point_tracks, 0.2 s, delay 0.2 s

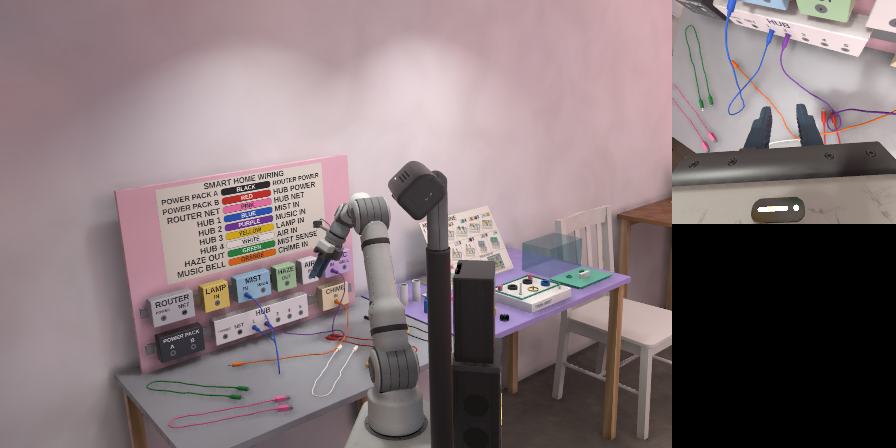R -66 167 2124, -46 87 19, 46 5 89, 29. Base. Camera 1691, -6 -97 -25
0: (331.6, 242.0, 2.102)
1: (311.6, 273.0, 2.103)
2: (318.7, 272.7, 2.146)
base: (0.000, 0.000, 0.000)

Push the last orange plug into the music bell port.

0: (300.9, 251.8, 2.047)
1: (284.1, 285.9, 2.045)
2: (289.4, 283.5, 2.092)
